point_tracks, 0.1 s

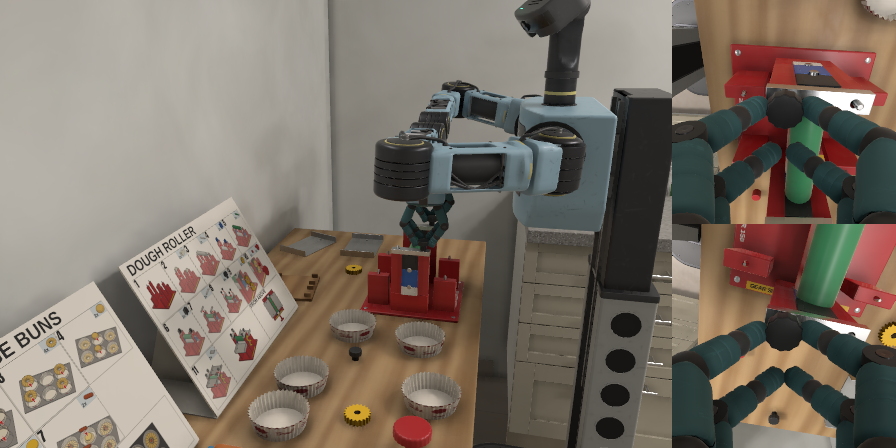R 237 -24 1411, 2 95 32, -100 2 2, 19, tips 18 -18 131, 19 18 131, -19 7 128, -19 -7 127. L 195 31 1253, 2 95 31, -98 -5 21, 20, tips 19 19 131, 19 -18 131, -19 -9 128, -19 9 128. Base. Camera 612, -2 -95 -32
0: (431.7, 166.3, 1.373)
1: (438.1, 213.3, 1.411)
2: (422.2, 213.6, 1.412)
3: (0.018, -0.018, 0.131)
4: (0.019, 0.018, 0.131)
5: (-0.019, 0.007, 0.128)
6: (-0.019, -0.007, 0.127)
10: (424.8, 184.2, 1.215)
11: (414.3, 236.5, 1.257)
12: (432.6, 237.4, 1.249)
13: (0.019, 0.019, 0.131)
14: (0.019, -0.018, 0.131)
15: (-0.019, -0.009, 0.128)
16: (-0.019, 0.009, 0.128)
base: (0.000, 0.000, 0.000)

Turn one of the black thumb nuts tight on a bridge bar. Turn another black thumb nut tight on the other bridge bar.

0: (436.1, 166.2, 1.370)
1: (439.2, 214.3, 1.402)
2: (430.0, 212.8, 1.415)
3: (0.018, -0.013, 0.130)
4: (0.018, 0.009, 0.128)
5: (-0.019, 0.009, 0.129)
6: (-0.019, -0.010, 0.128)
10: (429.8, 184.4, 1.211)
11: (423.6, 236.0, 1.257)
12: (432.7, 238.5, 1.240)
13: (0.019, 0.009, 0.128)
14: (0.019, -0.007, 0.127)
15: (-0.019, -0.007, 0.128)
16: (-0.019, 0.007, 0.128)
